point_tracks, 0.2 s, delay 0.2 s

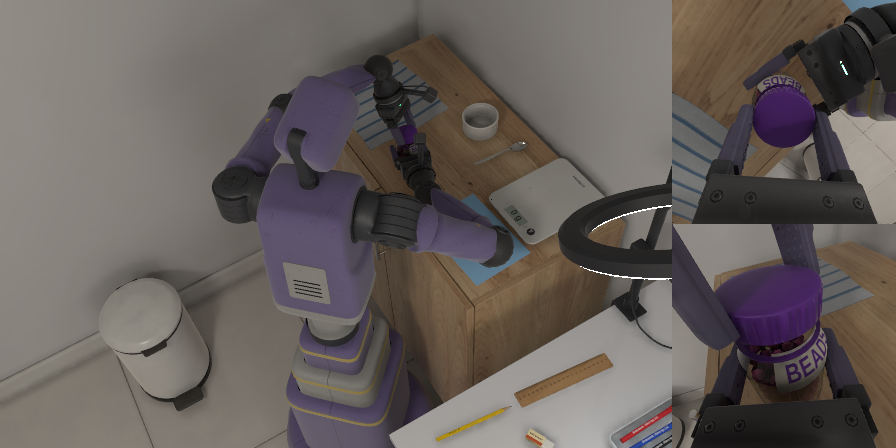R 170 -184 1854, -21 -67 71, 97 -26 3, 58. L 161 -215 1800, 39 69 61, -46 72 -52, 50. Camera 1463, -13 -59 -80
0: (420.2, 177.7, 1.769)
1: (390.2, 150.2, 1.852)
2: (421.8, 141.8, 1.855)
10: (386.6, 89.5, 1.726)
11: (398.2, 140.5, 1.782)
12: (410.6, 120.9, 1.818)

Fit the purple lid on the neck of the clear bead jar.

0: (420.2, 177.3, 1.769)
1: (392.3, 149.3, 1.853)
2: (419.8, 142.1, 1.855)
10: (387.4, 93.4, 1.725)
11: (398.9, 141.4, 1.791)
12: (409.3, 123.5, 1.820)
